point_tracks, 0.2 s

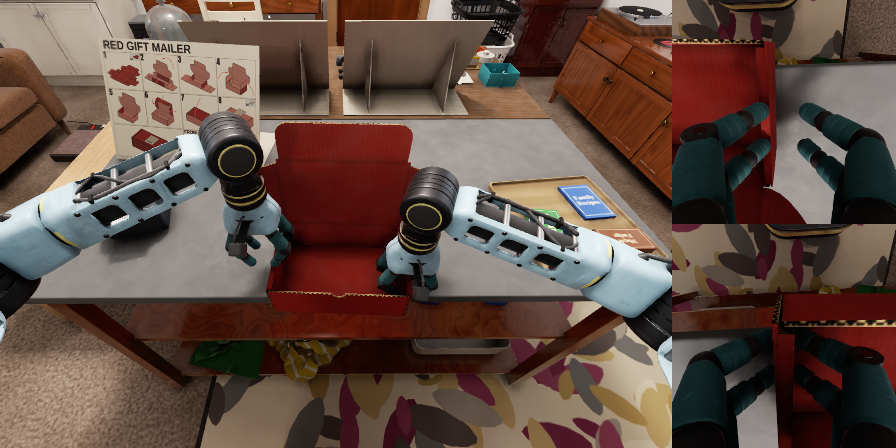R 125 114 569, 0 66 75, -100 -3 3, 9, tips 19 -12 127, 19 13 128, -19 13 128, -19 -12 127. L -127 50 545, 2 66 75, -100 -2 4, 24, tips 19 20 131, 19 -20 131, -19 -21 131, -19 21 131. Base. Head 0 49. Camera 1310, 0 -66 -75
0: (414.1, 245.1, 0.479)
1: (409.6, 284.4, 0.569)
2: (394.2, 283.9, 0.570)
3: (0.019, -0.012, 0.127)
4: (0.019, 0.013, 0.128)
5: (-0.019, 0.013, 0.128)
6: (-0.019, -0.012, 0.127)
10: (248.4, 203.2, 0.455)
11: (251.5, 250.6, 0.546)
12: (276.1, 251.2, 0.545)
13: (0.019, 0.020, 0.131)
14: (0.019, -0.020, 0.131)
15: (-0.019, -0.021, 0.131)
16: (-0.019, 0.021, 0.131)
base: (0.000, 0.000, 0.000)
head: (0.001, 0.848)

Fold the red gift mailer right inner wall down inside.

0: (416.6, 235.1, 0.461)
1: (411.3, 277.4, 0.551)
2: (395.9, 276.9, 0.552)
3: (0.019, -0.011, 0.127)
4: (0.019, 0.012, 0.127)
5: (-0.019, 0.012, 0.127)
6: (-0.019, -0.010, 0.127)
10: (250.0, 207.2, 0.462)
11: (249.8, 253.2, 0.553)
12: (278.2, 254.1, 0.551)
14: (0.019, -0.027, 0.133)
15: (-0.019, -0.024, 0.133)
16: (-0.019, 0.021, 0.130)
